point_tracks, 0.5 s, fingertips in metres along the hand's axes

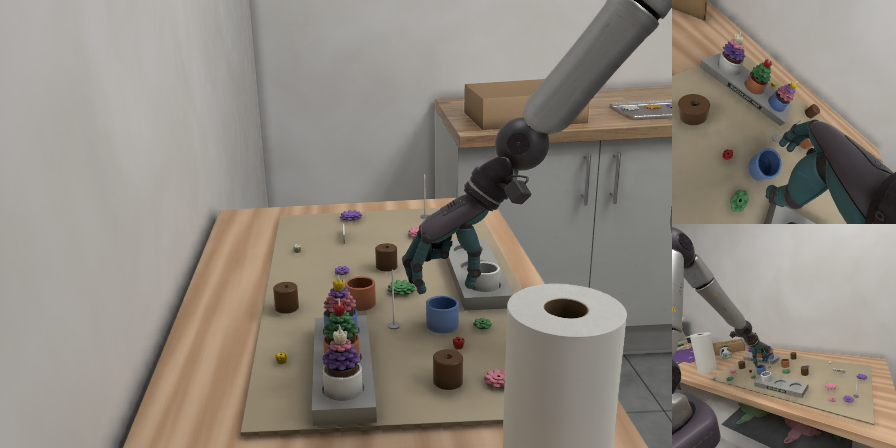R 167 88 1126, 6 93 36, -100 5 2, 60, tips 15 9 124, 24 84 125, 6 84 125, -10 40 66, -21 39 60. Base. Camera 575, -5 -93 -36
0: (444.1, 207.1, 1.083)
1: (470.3, 279.4, 1.126)
2: (418.2, 282.1, 1.127)
3 thumb: (0.015, 0.009, 0.124)
4 index: (0.024, 0.084, 0.125)
5 middle: (0.006, 0.084, 0.125)
6 ring: (-0.010, 0.040, 0.066)
7 little: (-0.021, 0.039, 0.060)
base: (0.000, 0.000, 0.000)

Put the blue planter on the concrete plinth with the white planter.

0: (441.1, 216.2, 1.081)
1: (467.2, 288.6, 1.123)
2: (415.0, 291.1, 1.124)
5 middle: (0.006, 0.084, 0.126)
